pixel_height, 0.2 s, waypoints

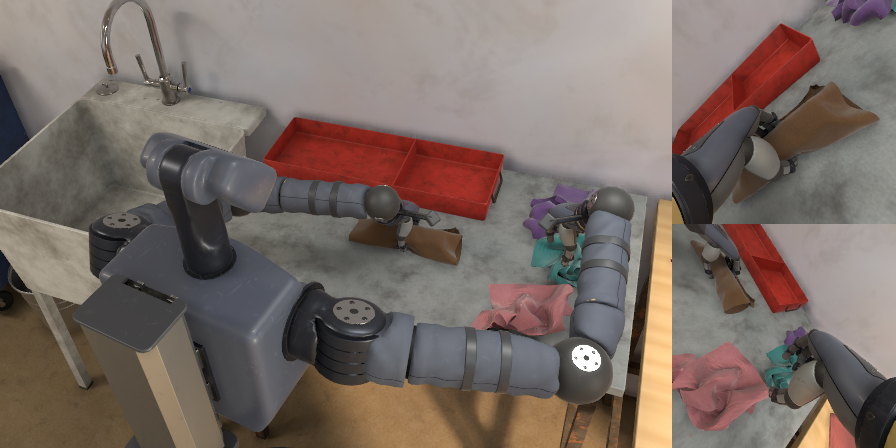R 379 1000 969, 0 100 0, -19 0 98, 32, tips 15 15 124, 15 79 125, 6 44 74, -10 40 66, -21 39 60. L 94 1122 1136, 0 100 0, -41 0 -91, 38, tips 16 -24 123, 21 -77 126, 4 -77 125, -12 -76 122, -27 -79 109. Base. Camera 1141, -4 68 73, 100 6 0

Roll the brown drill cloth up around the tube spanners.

R557248141500498500501t500501500i500500500m501500499r500500499l500500500 L406231044499500501479t501481495i500513498m500507498r500504500l500500500 B500500500
